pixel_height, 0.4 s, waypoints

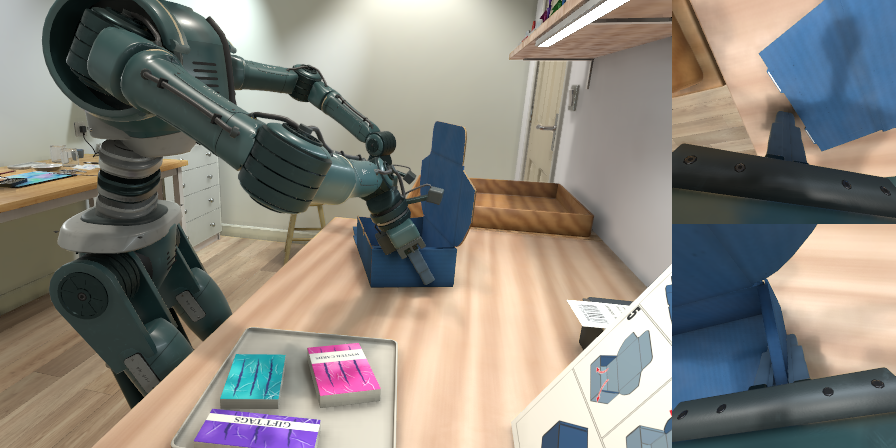R 172 321 782, 52 86 3, 6 0 -100, 9. L 118 332 1180, 0 100 5, -66 4 -75, 0. Base. Camera 345, 1 28 96, 100 -2 0

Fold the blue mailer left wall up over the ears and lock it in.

R424285002499501498499 L378222014499500501501 B500500500
